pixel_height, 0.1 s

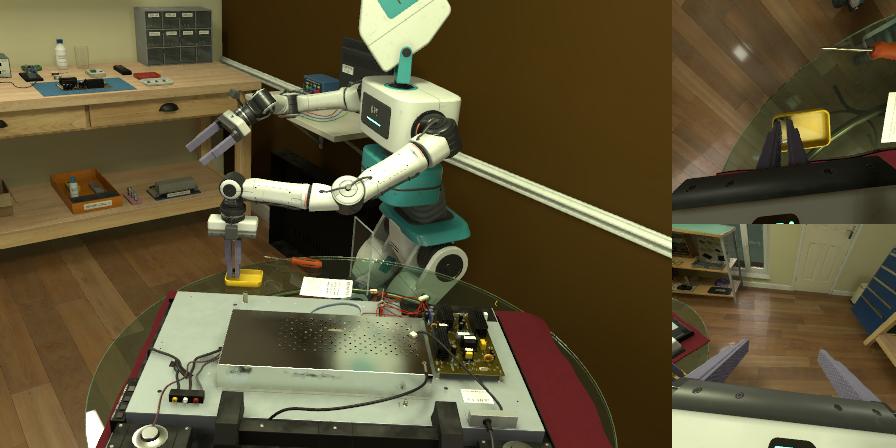R -379 622 1802, -72 57 -39, -47 0 88, 128. L -230 868 1527, 0 100 0, 100 0 1, 10. Base. Camera 888, 3 42 91, 100 -6 0

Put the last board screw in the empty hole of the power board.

R196153267 L233271021 B500500500
